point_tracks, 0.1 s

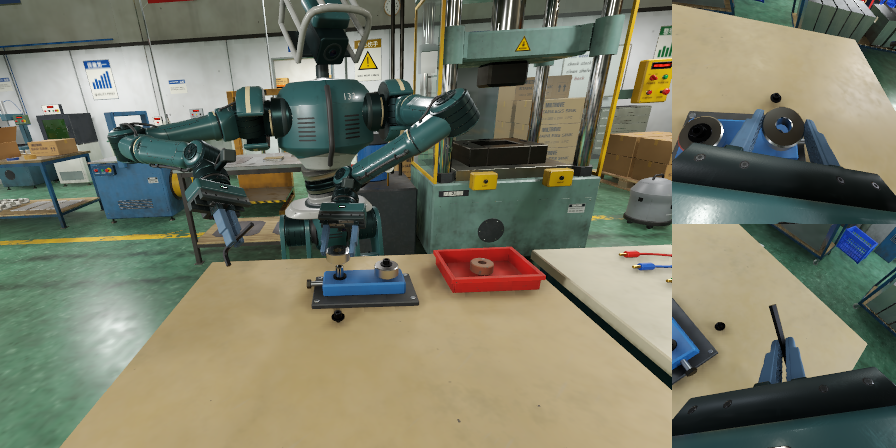R -190 29 616, 43 81 -40, -57 -9 -82, 7. L 4 60 764, -13 84 -53, -98 -2 20, 56. Base. Camera 434, -5 -94 -34
0: (214.3, 188.7, 0.663)
1: (238.7, 238.8, 0.627)
2: (226.8, 238.0, 0.605)
10: (343.0, 206.9, 0.827)
11: (321.0, 248.5, 0.771)
12: (353.1, 249.7, 0.756)
base: (0.000, 0.000, 0.000)

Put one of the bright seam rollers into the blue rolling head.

0: (214.2, 188.4, 0.663)
1: (237.1, 238.3, 0.624)
2: (228.2, 237.7, 0.607)
10: (343.8, 209.8, 0.831)
11: (324.1, 251.5, 0.774)
12: (351.9, 252.6, 0.761)
